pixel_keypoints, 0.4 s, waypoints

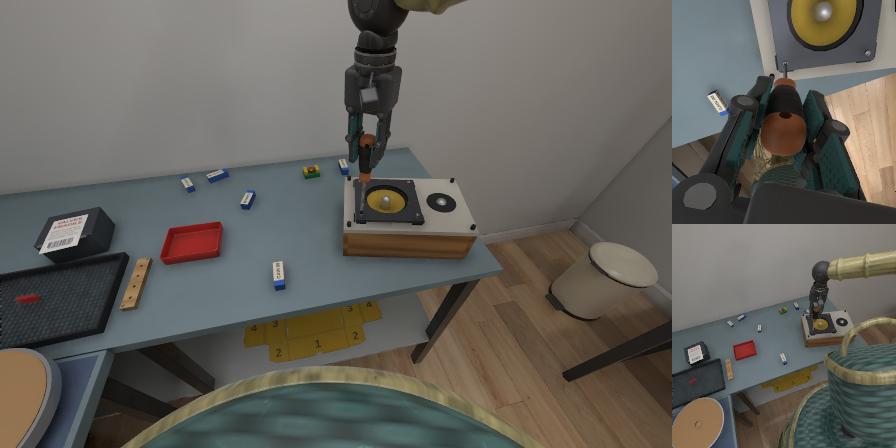R 61 -143 522, 1 70 72, 89 31 -32, 31. Base. Head 3 46. Camera 568, 0 -70 -72

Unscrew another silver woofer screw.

R536296507521396479539389531 B500500500
